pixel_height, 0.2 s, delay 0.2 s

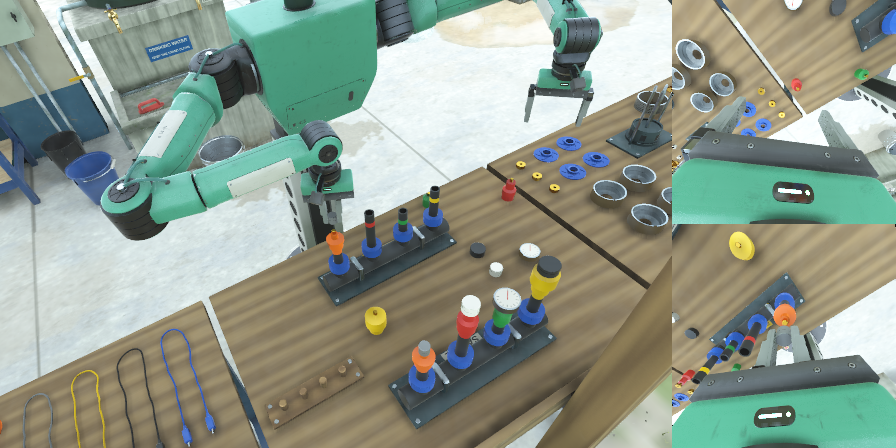R -85 717 709, 0 100 -1, -100 0 -3, 21. L 476 664 944, 0 100 0, -95 0 31, 108. Base. Camera 983, -8 72 69, 99 11 0

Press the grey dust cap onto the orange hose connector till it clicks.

R331217262500500500491 L552117319 B500500500
